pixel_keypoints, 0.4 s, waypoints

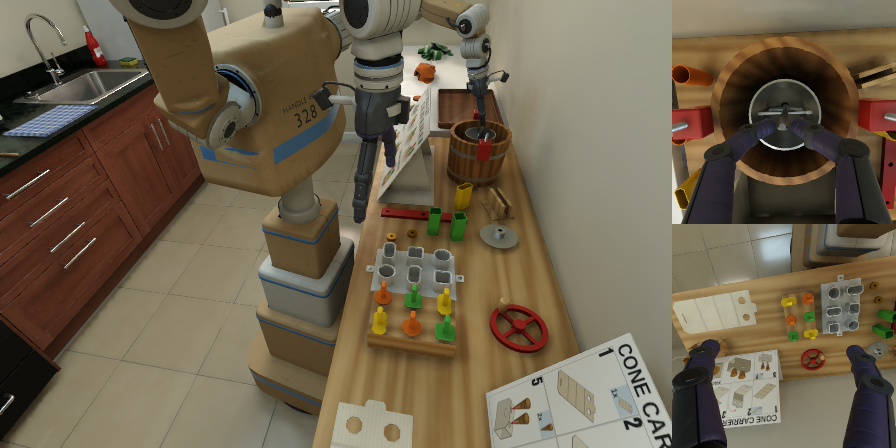R 61 -61 538, 6 76 65, 39 -62 68, 126, tips 0 -74 146, 0 74 147. L 491 -352 1201, 32 76 57, -21 64 -74, 16, tips 0 16 145, 0 -16 147. Base. Camera 760, -6 -76 -65

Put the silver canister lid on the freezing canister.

R540323500522481500553402500i500500500 L645270451649330449648320457t500509501i500492500
